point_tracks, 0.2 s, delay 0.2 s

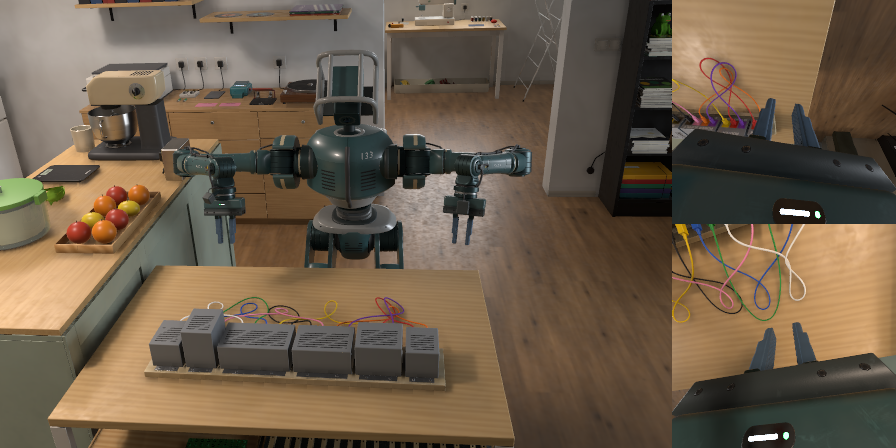R -320 44 1813, 2 98 18, -99 0 12, 25. L 352 45 1745, -7 99 14, 95 11 -30, 25. Base. Camera 1020, -4 -90 -44
0: (223.3, 197.5, 1.791)
1: (232.9, 238.2, 1.810)
2: (218.0, 238.2, 1.815)
10: (464.4, 196.5, 1.728)
11: (468.1, 239.8, 1.738)
12: (452.1, 237.9, 1.752)
base: (0.000, 0.000, 0.000)

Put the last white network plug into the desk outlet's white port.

done
